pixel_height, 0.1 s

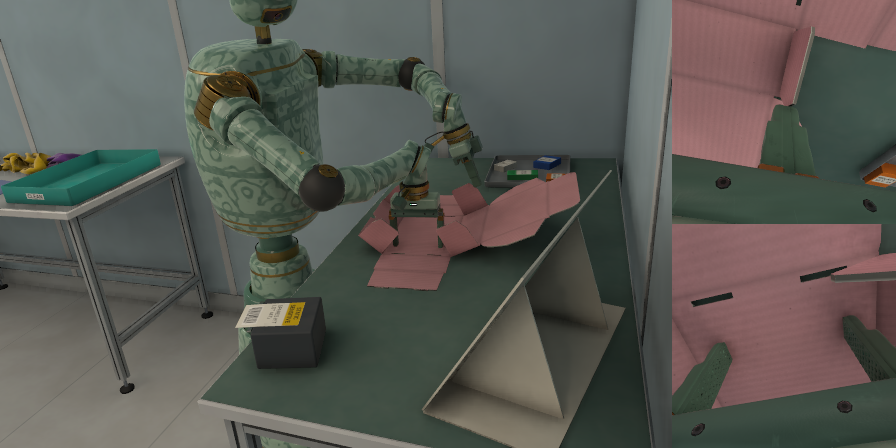R 135 580 1248, 0 100 0, -95 0 31, 100. L 313 495 1396, 31 95 -10, 32 0 95, 0. Base. Camera 595, -4 38 92, 99 12 0

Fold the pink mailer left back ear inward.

R417243008499501500500 L465181099501500502501 B500500500
